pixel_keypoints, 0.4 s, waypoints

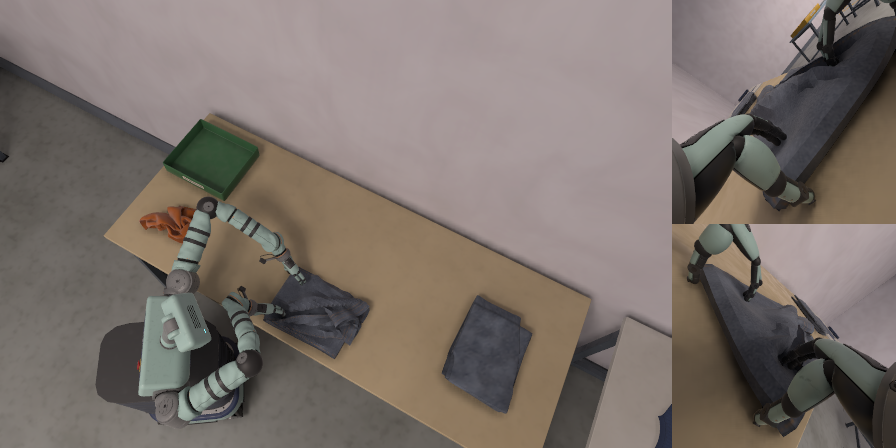R -258 366 1951, 21 44 87, 98 -5 -21, 70, tips 13 -2 105, 18 81 105, 4 81 105. L -172 229 2024, 14 56 81, -72 -50 48, 70, tips 13 3 104, 18 -79 105, 4 -80 105. Base. Camera 2741, 2 -44 -90

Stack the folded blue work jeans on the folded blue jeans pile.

R429618501430631500447631502t500505500i500493500m500493500 L454560500454573498466587502t500492500i500506500m500508500 B500500500
